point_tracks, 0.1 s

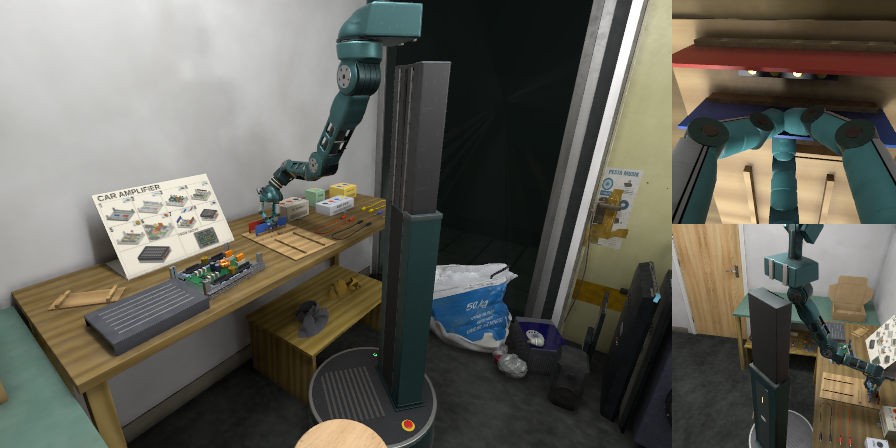R -285 -11 1524, -8 96 26, 95 0 31, 0, tips 0 -7 151, 6 4 152, -9 5 153. Base. Camera 1422, 0 -94 -35
0: (270.6, 193.4, 1.493)
1: (267.3, 220.6, 1.521)
2: (271.9, 220.6, 1.527)
3: (0.000, -0.007, 0.151)
4: (0.006, 0.004, 0.152)
5: (-0.009, 0.005, 0.153)
base: (0.000, 0.000, 0.000)

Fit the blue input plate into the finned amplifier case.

0: (270.4, 189.9, 1.487)
1: (267.0, 217.1, 1.515)
2: (271.7, 217.1, 1.522)
3: (0.000, 0.004, 0.145)
4: (-0.009, -0.005, 0.141)
5: (0.009, -0.005, 0.142)
